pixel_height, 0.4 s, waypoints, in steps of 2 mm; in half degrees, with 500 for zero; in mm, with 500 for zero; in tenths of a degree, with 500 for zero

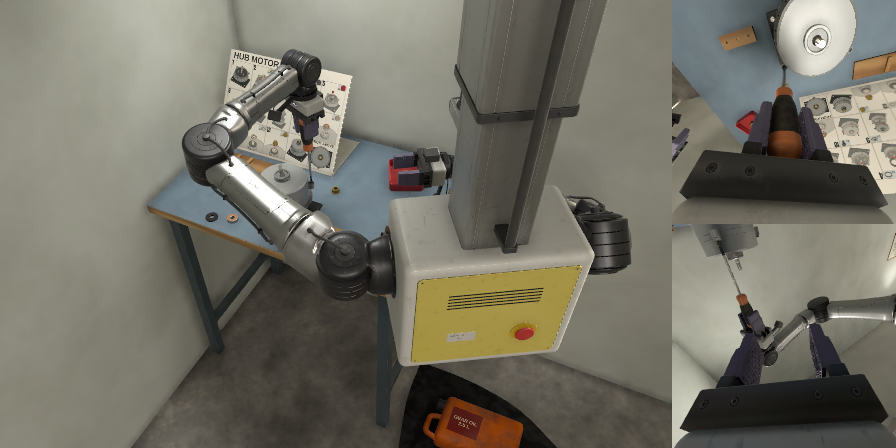R 122 914 1132, -99 0 -10, 10 0 -99, 56. L -109 849 1226, 0 100 0, -61 0 79, 29. Base. Camera 1922, -3 69 72, 100 4 0

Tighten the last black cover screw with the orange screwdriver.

R399169504500500500500 L305128536500387500494 B500500500
